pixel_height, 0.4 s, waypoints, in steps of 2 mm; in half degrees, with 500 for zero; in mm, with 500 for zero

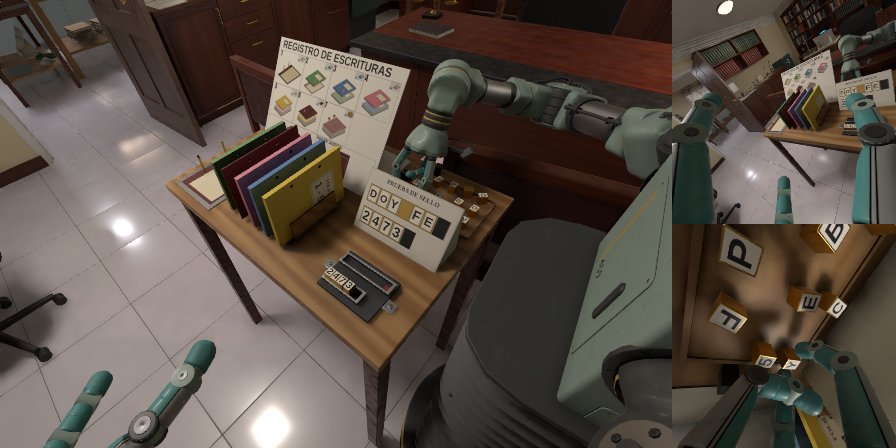R 137 532 599, -31 91 -29, -67 -42 -62, 34, tips 0 29 102, 20 11 147, -20 12 147. L -205 236 98, 6 7 100, 100 3 -7, 142, tips 0 82 147, 71 -41 147, -71 -41 147. Camera 1411, -6 73 68, 100 8 0

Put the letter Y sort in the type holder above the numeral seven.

R410186440500500500492t500500501i494496500m506496500 L096352587
